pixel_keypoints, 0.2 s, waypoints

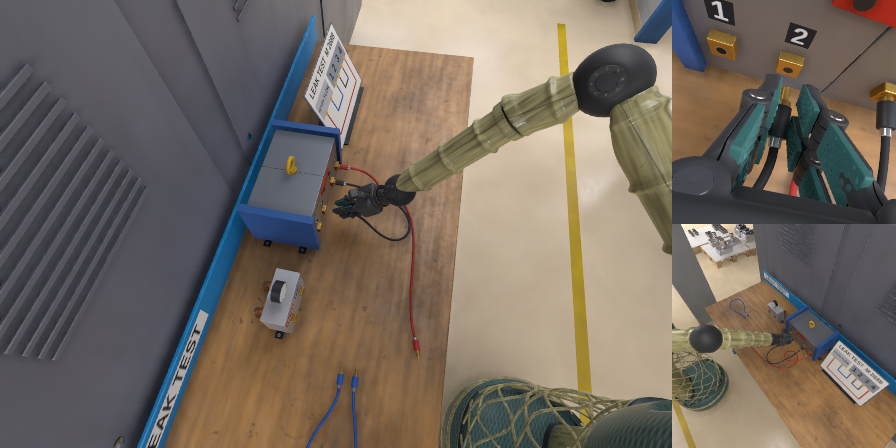R 22 -47 1124, -65 18 74, 24 -87 42, 17. Base. Camera 1066, -6 -45 -89

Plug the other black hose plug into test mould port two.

R531464503504481506505473499 B500500500
